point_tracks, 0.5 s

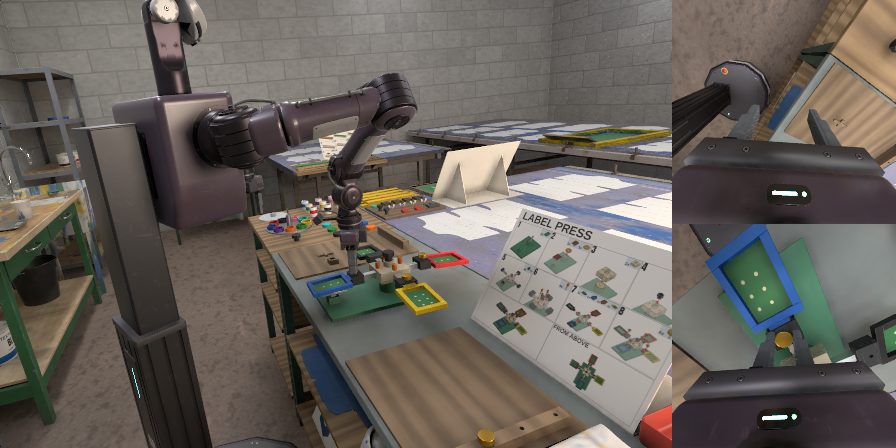R 49 121 1192, 9 95 29, 11 -30 95, 25. L -292 -38 1451, 9 95 29, 70 -27 66, 70. Base. Camera 575, -9 -95 -29
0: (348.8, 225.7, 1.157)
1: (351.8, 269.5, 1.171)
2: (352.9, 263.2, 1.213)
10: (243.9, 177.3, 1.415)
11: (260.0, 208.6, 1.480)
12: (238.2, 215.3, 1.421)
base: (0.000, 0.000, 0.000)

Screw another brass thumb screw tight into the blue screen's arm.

0: (348.9, 225.6, 1.158)
1: (347.1, 267.8, 1.186)
2: (357.5, 264.8, 1.200)
10: (243.8, 177.3, 1.415)
11: (260.1, 208.6, 1.481)
12: (238.1, 215.4, 1.421)
